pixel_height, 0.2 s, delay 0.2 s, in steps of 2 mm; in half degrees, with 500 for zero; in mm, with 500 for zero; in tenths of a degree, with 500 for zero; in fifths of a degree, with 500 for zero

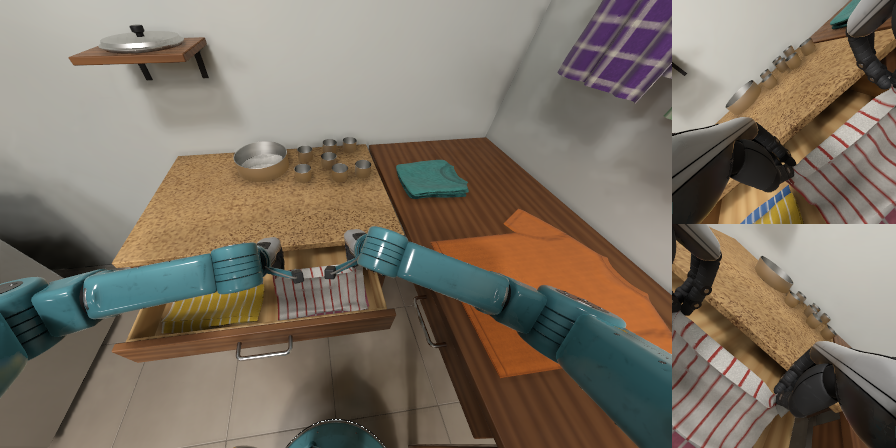R 38 500 335, -5 100 3, -12 -3 99, 0, tips 9 44 122, 18 52 124, 5 57 125. L -141 500 312, 4 100 4, 12 3 -99, 0, tips 14 -46 122, 21 -53 125, 3 -52 124. Base. Head 0 47. Camera 1307, 0 73 68, 100 0 0

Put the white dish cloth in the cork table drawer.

R349260394501500500500t510525487i502484493m500489495 L279267394501500501500t505475486i498521490m501508496 B500500500 E500501
